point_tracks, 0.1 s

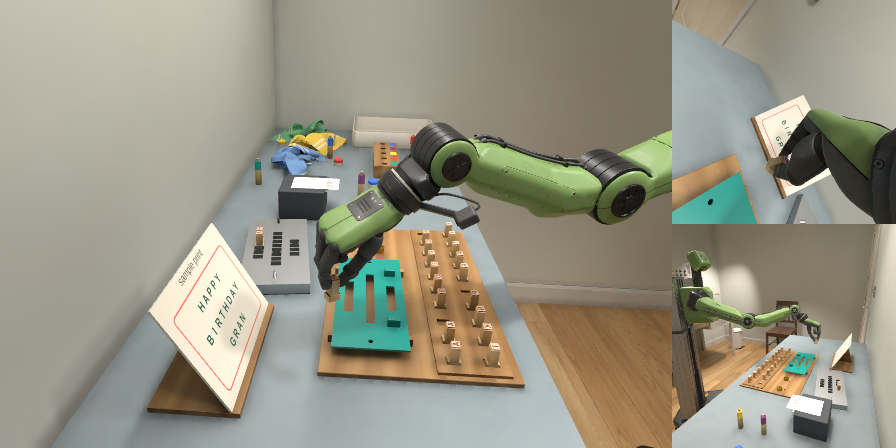R -2 77 656, -28 76 59, -86 7 -50, 1, tips 15 36 124, 16 58 125, 7 45 63, -10 43 55. Base. Camera 482, 3 -91 -42
0: (360.3, 212.1, 0.585)
1: (340.1, 278.1, 0.661)
2: (326.9, 280.1, 0.651)
3: (0.015, 0.036, 0.124)
4: (0.016, 0.058, 0.125)
5: (0.007, 0.045, 0.063)
6: (-0.010, 0.043, 0.055)
base: (0.000, 0.000, 0.000)

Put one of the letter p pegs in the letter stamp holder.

0: (359.3, 213.5, 0.585)
1: (339.1, 279.3, 0.661)
2: (326.5, 281.2, 0.651)
3: (0.016, 0.049, 0.120)
4: (0.018, 0.044, 0.120)
base: (0.050, -0.002, -0.091)
